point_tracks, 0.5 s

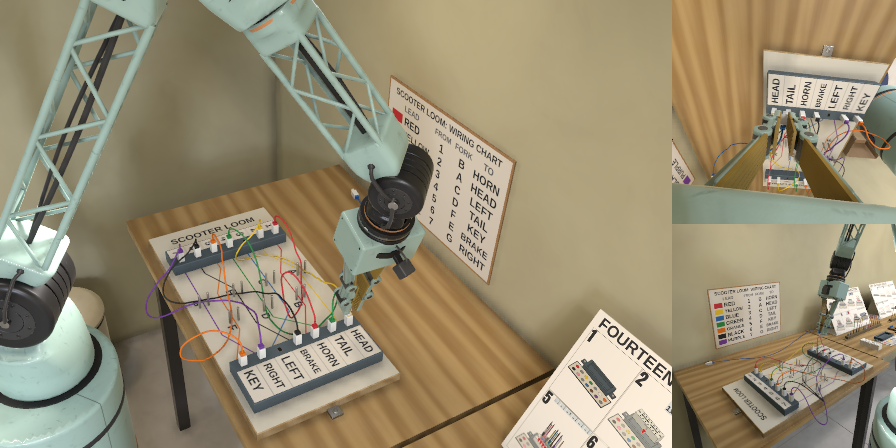R 29 140 1288, -20 60 77, -88 23 -41, 12. Camera 1029, 4 -80 -59
0: (365.6, 262.5, 1.195)
1: (357.8, 296.3, 1.294)
2: (342.9, 301.0, 1.281)

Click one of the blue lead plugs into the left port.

0: (327.6, 305.8, 1.148)
1: (311.2, 317.5, 1.259)
2: (301.4, 321.0, 1.251)
